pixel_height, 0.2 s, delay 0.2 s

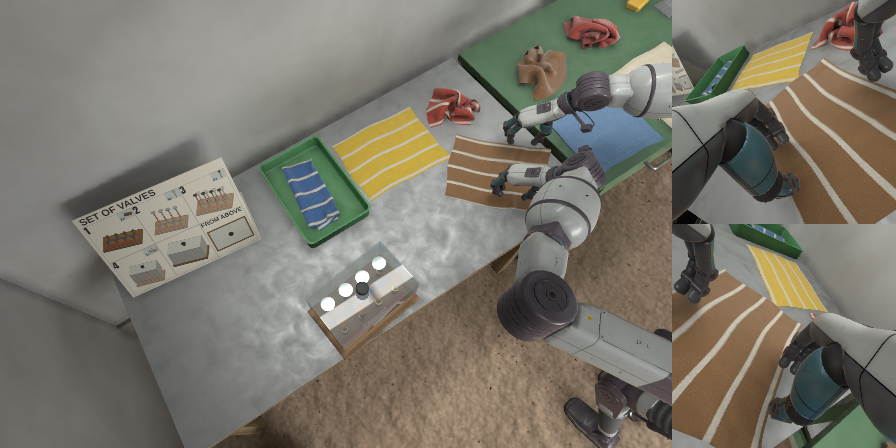R 529 1219 847, 0 100 0, -98 0 22, 50, tips 21 23 153, 30 93 155, 6 93 155. L 466 1218 654, 1 100 1, 92 0 -40, 49, tips 21 -23 153, 30 -93 154, 6 -93 154. Base. Camera 1268, -6 91 42, 100 6 0

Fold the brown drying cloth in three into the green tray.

R521140046500495499501t500500500i500500500m500500500 L515193048498493500501t500500500i500500500 B500500500
